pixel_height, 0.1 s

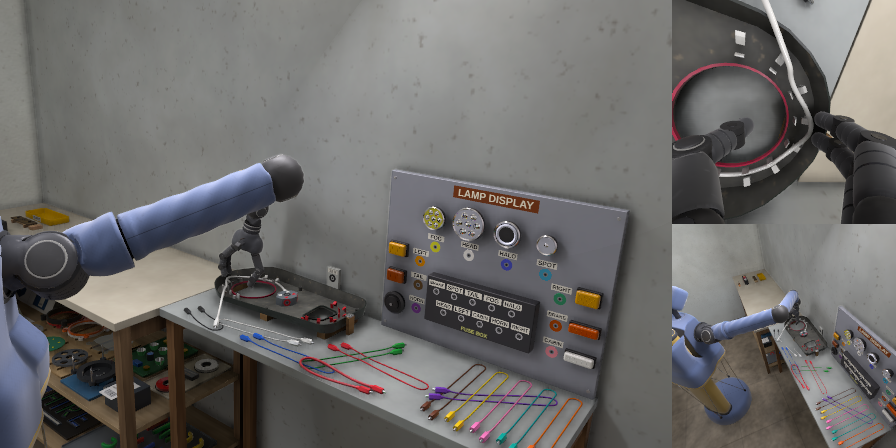R -303 764 1955, -24 96 10, -89 -26 38, 79, tips 0 -52 177, 15 49 178, -15 50 178. Base. Camera 832, 1 28 96, 100 -4 0

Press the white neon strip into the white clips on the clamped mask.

R238275069501500500501t500500500i500500500m500500500
